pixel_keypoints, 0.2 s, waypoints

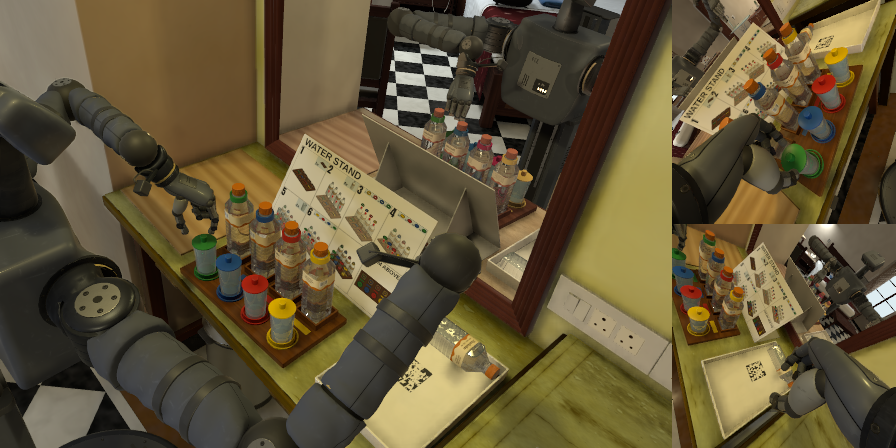R 129 135 904, -8 78 62, 18 -60 78, 24, tips 15 20 124, 15 74 126, 6 44 74, -10 40 66, -22 39 60. L -304 11 1265, -8 78 62, -99 1 -14, 25, tips 15 -19 125, 15 -75 126, 6 -44 74, -10 -40 66, -21 -39 60. Base. Camera 966, 7 -78 -62

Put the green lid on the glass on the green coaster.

R594541500t500500500i500500499m500500500r500500500l500500500 L356439496348507496373506497t500509500i500492500m500500500r500500499l500500500 B500500500
